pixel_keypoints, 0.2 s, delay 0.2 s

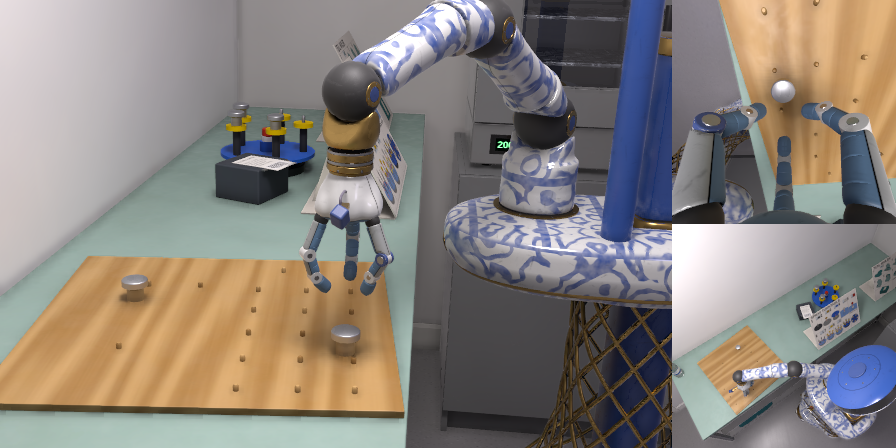R 15 73 1104, -2 95 31, -79 -21 58, 47, tips 0 -31 146, 27 16 146, -27 16 147. Base. Camera 530, 2 -95 -32

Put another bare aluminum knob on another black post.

R512451501531589499490570502t500500500i500500500m500500500 B500510500
